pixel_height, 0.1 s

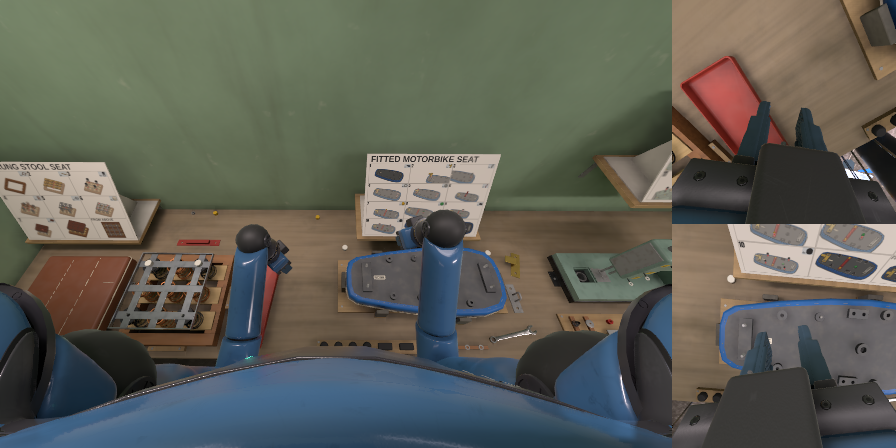R 200 616 336, -4 92 40, 97 -7 25, 31. L -167 737 307, 13 98 13, 71 0 -71, 31. Base. Head 0 58. Camera 924, 0 85 53, 100 0 0

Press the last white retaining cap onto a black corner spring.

R404242283 L284267162 B500500500
